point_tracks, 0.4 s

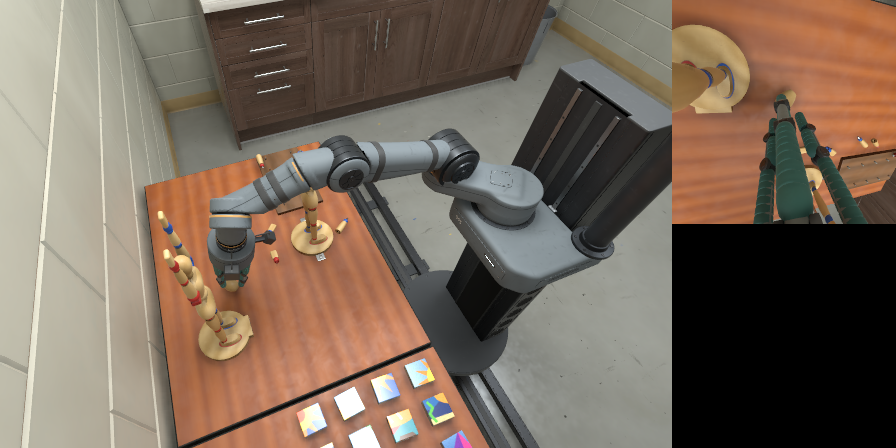R -265 138 971, -21 53 82, -91 -41 3, 36. Base. Camera 920, 0 -61 -79
0: (230.9, 255.5, 0.873)
1: (241.2, 281.7, 0.970)
2: (221.5, 272.6, 0.972)
base: (0.000, 0.000, 0.000)

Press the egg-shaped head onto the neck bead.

0: (230.1, 255.4, 0.877)
1: (240.9, 282.0, 0.973)
2: (221.4, 272.8, 0.976)
